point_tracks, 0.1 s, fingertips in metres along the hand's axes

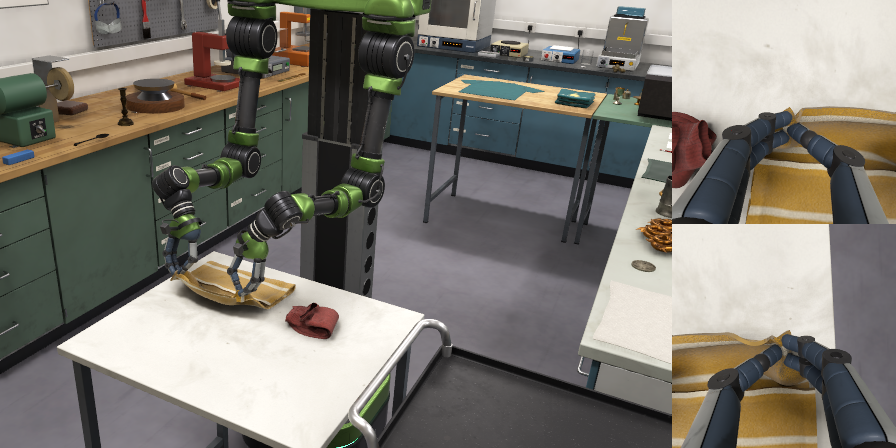R -424 123 1750, -19 98 11, -89 -22 40, 0, tips 0 -10 145, 12 5 147, -12 6 146. L -235 169 1665, -19 98 11, -89 -22 40, 0, tips 0 12 144, 12 0 146, -12 0 145. Base. Camera 1045, 4 -91 -41
0: (184.5, 225.1, 1.736)
1: (180.2, 269.6, 1.746)
2: (174.3, 267.7, 1.754)
3 thumb: (0.000, -0.010, 0.145)
4 index: (0.012, 0.005, 0.147)
5 middle: (-0.012, 0.006, 0.146)
10: (251.2, 243.6, 1.652)
11: (239.7, 288.2, 1.669)
12: (246.2, 290.3, 1.661)
13 thumb: (0.000, 0.012, 0.144)
14 index: (0.012, 0.000, 0.146)
15 middle: (-0.012, 0.000, 0.145)
base: (0.000, 0.000, 0.000)

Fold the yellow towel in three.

0: (195.5, 215.1, 1.771)
1: (186.1, 258.6, 1.758)
2: (180.1, 256.8, 1.767)
3 thumb: (0.000, 0.018, 0.129)
4 index: (0.012, -0.017, 0.135)
5 middle: (-0.012, -0.014, 0.136)
10: (261.7, 232.9, 1.685)
11: (245.5, 276.8, 1.681)
12: (252.0, 278.7, 1.673)
13 thumb: (0.000, -0.013, 0.131)
14 index: (0.012, 0.019, 0.135)
15 middle: (-0.012, 0.017, 0.135)
